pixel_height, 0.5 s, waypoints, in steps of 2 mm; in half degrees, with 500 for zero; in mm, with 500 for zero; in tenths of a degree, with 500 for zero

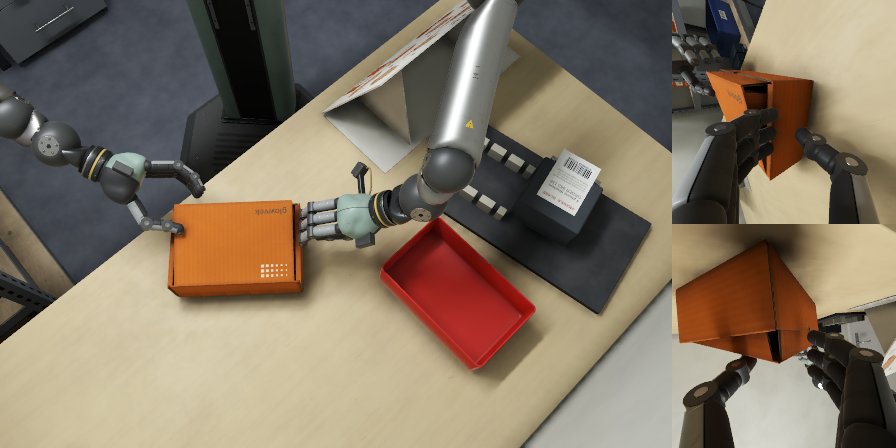R -273 909 376, 86 39 -32, 36 -3 93, 58, tips 0 -41 145, 23 35 147, 0 35 147, -23 35 147. L -45 942 339, -76 65 -1, 65 76 1, 20, tips 0 22 145, 23 -15 146, 0 -16 145, -23 -18 146. Base. Camera 1838, 0 94 35, 100 1 0

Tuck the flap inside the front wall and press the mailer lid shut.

R188203455505502513481t500516498i500492499m500492498r500491499 L323224478475497507508t500501500i500493501m500494502r500496501 B500500500
